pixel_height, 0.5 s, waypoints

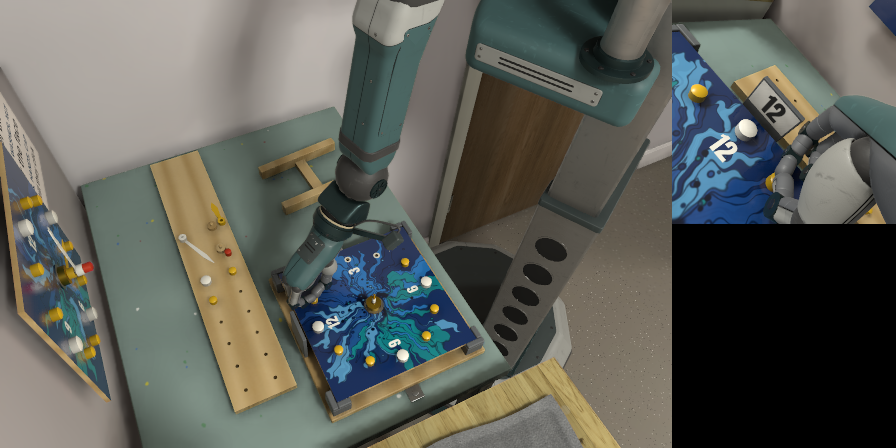R -43 798 442, 2 100 -4, -80 0 -60, 0, tips 17 40 105, 20 50 106, 7 43 69. Base. Camera 840, 0 80 60, 100 1 0

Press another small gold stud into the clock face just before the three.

R261287064500507503510t501488502i498514502m500500505
